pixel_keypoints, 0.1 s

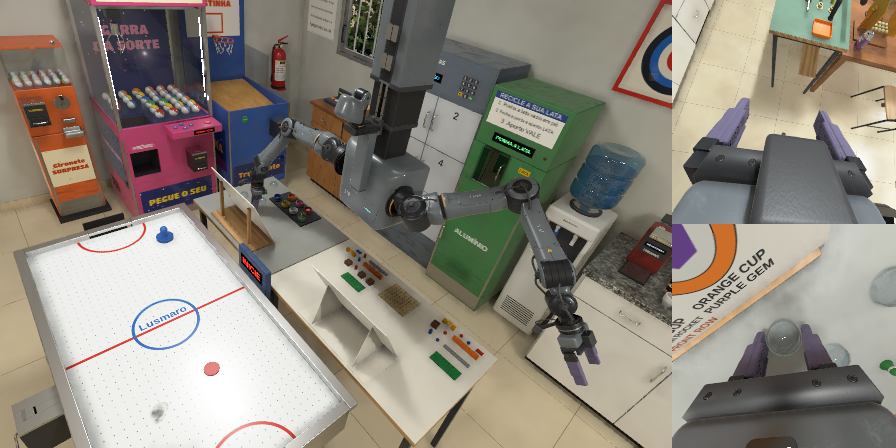R -467 -110 2206, -23 80 56, -31 -60 73, 47. L 697 405 1069, 38 92 4, -73 33 -60, 94. Base. Camera 1322, 13 -79 -60

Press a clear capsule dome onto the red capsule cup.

R430441500428472502426465497 L733657500 B500500500
